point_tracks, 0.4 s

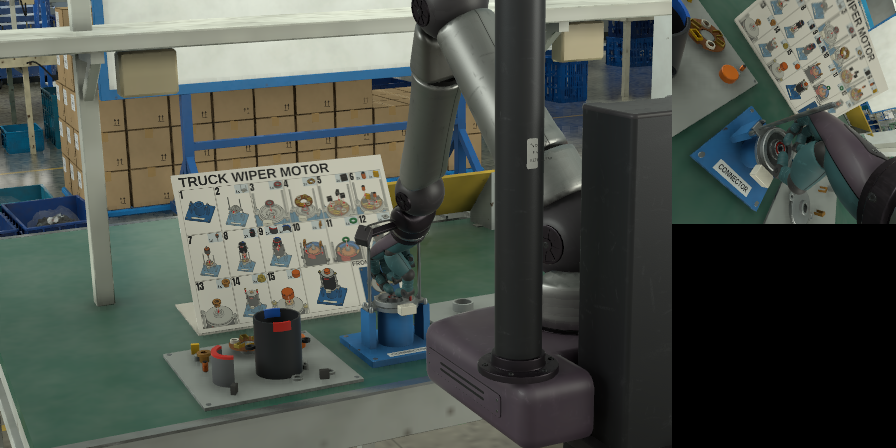R 104 122 1886, 24 90 35, -55 -18 82, 4, tips 18 33 106, 18 61 108, 7 43 75, -10 40 66, -22 39 59. Base. Camera 662, -3 -97 -24
0: (380.8, 231.4, 1.843)
1: (400.7, 297.3, 1.876)
2: (392.5, 294.1, 1.896)
3: (0.018, 0.033, 0.106)
4: (0.018, 0.061, 0.108)
5: (0.007, 0.043, 0.075)
6: (-0.010, 0.040, 0.066)
7: (-0.022, 0.039, 0.059)
base: (0.000, 0.000, 0.000)

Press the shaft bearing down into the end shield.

0: (380.6, 235.2, 1.844)
1: (400.5, 301.0, 1.877)
2: (392.3, 297.7, 1.897)
3: (0.018, 0.034, 0.105)
7: (-0.021, 0.039, 0.059)
